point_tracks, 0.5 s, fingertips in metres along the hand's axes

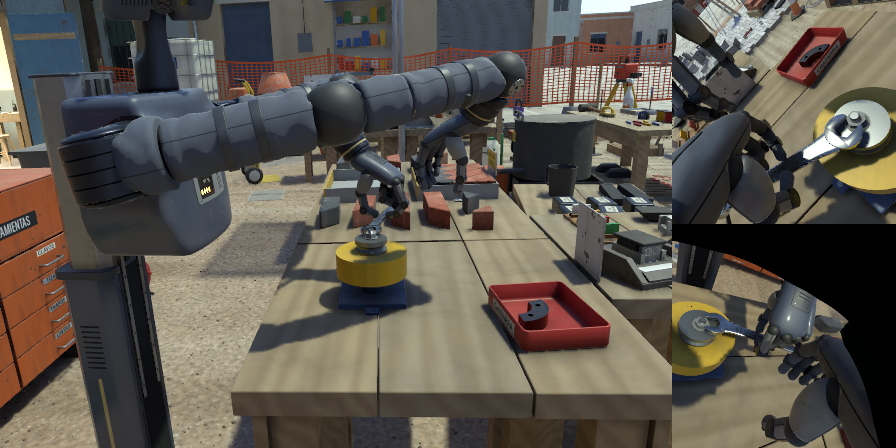R 195 -73 994, 4 96 29, -75 -16 64, 52, tips 15 13 124, 21 80 125, 4 80 125, -13 81 122, -28 83 109. L 92 -9 1045, 4 96 27, -93 -6 35, 6, tips 18 -31 107, 19 -60 108, 7 -45 63, -10 -42 56, -22 -42 51. Base. Camera 415, -5 -96 -29
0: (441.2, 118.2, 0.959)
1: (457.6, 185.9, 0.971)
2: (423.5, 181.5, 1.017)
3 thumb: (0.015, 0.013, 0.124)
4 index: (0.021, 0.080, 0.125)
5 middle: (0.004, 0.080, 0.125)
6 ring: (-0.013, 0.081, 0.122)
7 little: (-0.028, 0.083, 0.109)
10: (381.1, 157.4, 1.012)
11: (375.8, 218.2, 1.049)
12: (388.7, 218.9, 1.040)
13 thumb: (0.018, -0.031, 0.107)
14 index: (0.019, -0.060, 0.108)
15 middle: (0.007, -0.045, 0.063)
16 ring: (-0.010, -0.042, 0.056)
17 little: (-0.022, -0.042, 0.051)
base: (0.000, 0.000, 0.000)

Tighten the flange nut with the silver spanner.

0: (436.3, 118.2, 0.979)
1: (451.9, 184.7, 0.990)
2: (419.8, 180.1, 1.038)
4 index: (0.020, 0.080, 0.125)
7 little: (-0.027, 0.082, 0.109)
10: (380.8, 158.2, 1.006)
11: (376.8, 219.4, 1.042)
12: (386.7, 220.0, 1.035)
13 thumb: (0.018, -0.037, 0.103)
14 index: (0.020, -0.052, 0.103)
15 middle: (0.007, -0.044, 0.063)
17 little: (-0.021, -0.041, 0.051)
